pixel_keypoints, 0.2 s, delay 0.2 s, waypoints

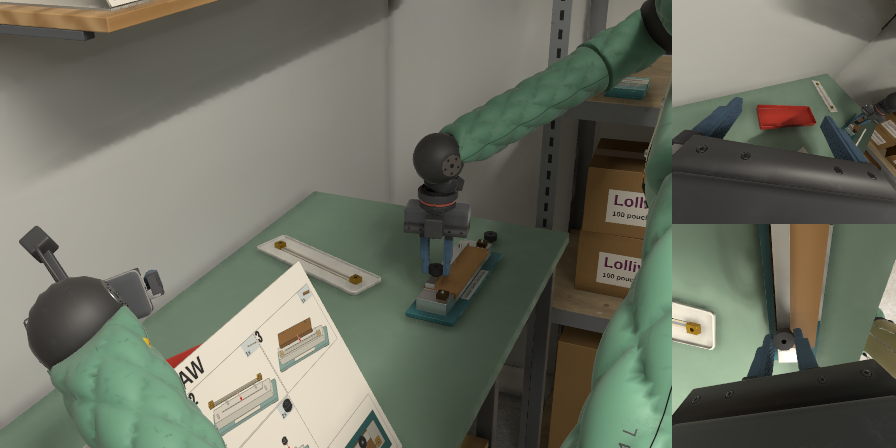R 181 77 1471, 3 91 42, 96 9 -26, 27. L -266 85 921, -19 -2 98, 92 -35 17, 110. Base. Camera 1584, -3 -91 -42

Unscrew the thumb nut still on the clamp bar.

R600472500590567489607557512 L255632500321580500211642500 B500500500
